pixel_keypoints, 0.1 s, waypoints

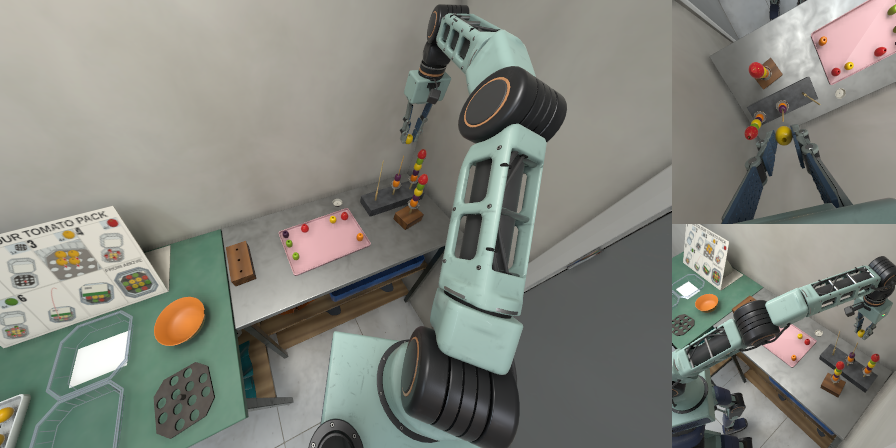R 242 -291 734, -2 54 84, -98 17 -13, 27. Camera 716, 0 -61 -79

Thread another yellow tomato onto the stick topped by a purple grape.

R585313505577367503567369505
